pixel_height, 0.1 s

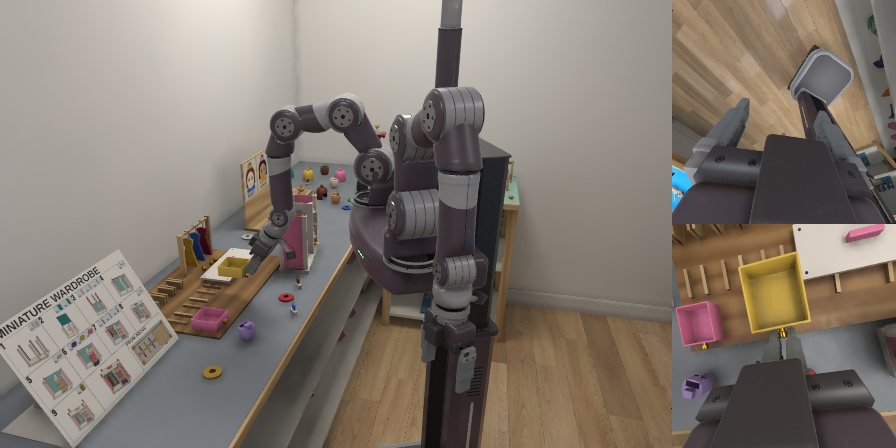R -270 758 1481, -48 87 13, 27 0 96, 11. L 210 660 850, 0 100 0, -48 -1 88, 94. Base. Camera 867, 0 38 93, 100 1 0

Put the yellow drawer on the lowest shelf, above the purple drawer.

R251268110500500500489 L444369207500500500500 B500500500
